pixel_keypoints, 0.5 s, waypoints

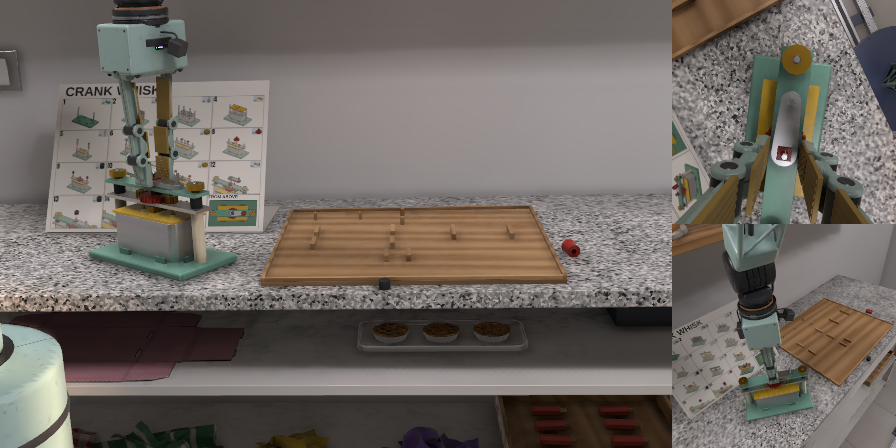R -303 -91 1587, 4 96 27, -63 23 -74, 33. Base. Camera 492, -3 -96 -27

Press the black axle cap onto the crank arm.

R313296497334399498305409494 B500500500
